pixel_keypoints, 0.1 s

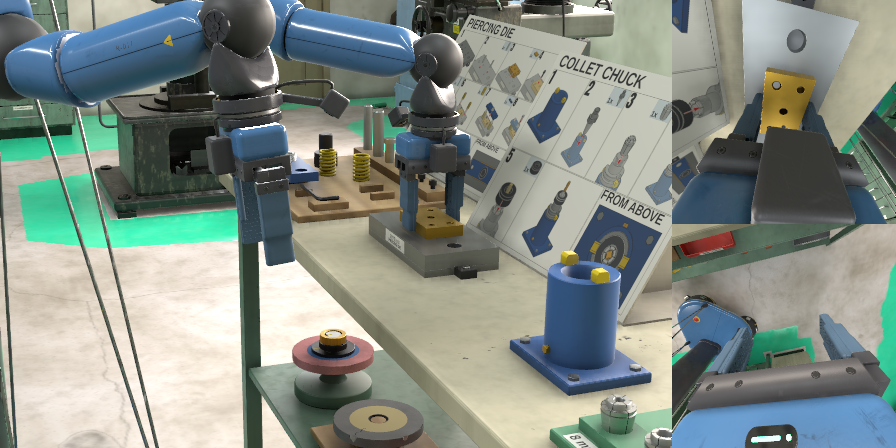R -72 17 1152, 11 97 23, 30 19 -93, 94. L 135 -8 1588, 0 96 29, -95 9 -31, 56. Base. Camera 489, 0 -96 -29

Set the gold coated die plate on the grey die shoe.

R414352500416507500443540500 L596368500572494501615488499 B500500500
